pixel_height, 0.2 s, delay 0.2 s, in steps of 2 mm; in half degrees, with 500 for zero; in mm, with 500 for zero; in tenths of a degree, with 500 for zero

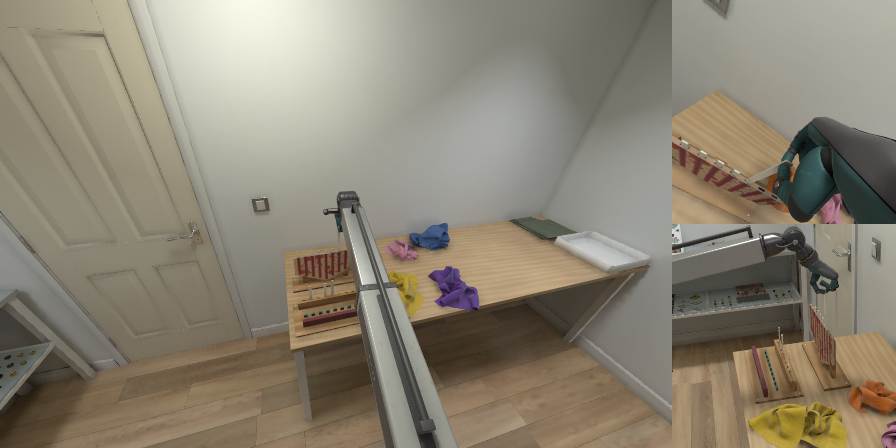R 18 578 899, 2 100 -6, -14 6 99, 0, tips 18 40 104, 20 52 102, 7 33 70, -7 29 64, -17 31 57. Base. Camera 1694, 0 51 86, 100 0 0

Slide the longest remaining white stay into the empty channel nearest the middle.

R339242523500500501500t503519486i504485487m500500500r500500499l501500501 B500500500
